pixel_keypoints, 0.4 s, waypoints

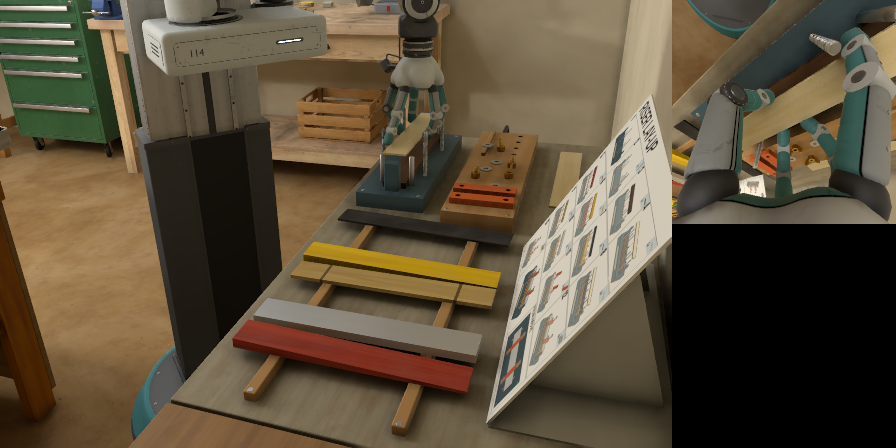R 164 -193 1345, 3 92 39, 94 11 -32, 45, tips 0 -31 147, 91 -31 144, 18 25 146, -18 24 147, -99 -33 141. Camera 491, -5 -90 -44

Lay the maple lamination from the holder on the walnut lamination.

R579276499566363500590364504t500514494i499502501m501488497r501489496l498500499
